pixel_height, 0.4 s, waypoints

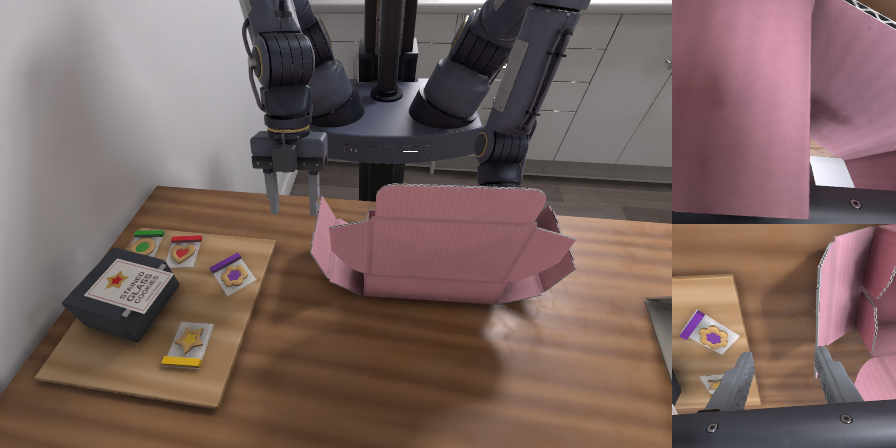R -89 421 444, -3 95 -31, 99 0 -11, 55. L 253 529 372, -8 65 -76, 99 0 -11, 2. Base. Camera 563, -3 72 69, 100 4 0

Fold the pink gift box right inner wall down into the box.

R287224100496500501500 L495274029497500500498 B500500500
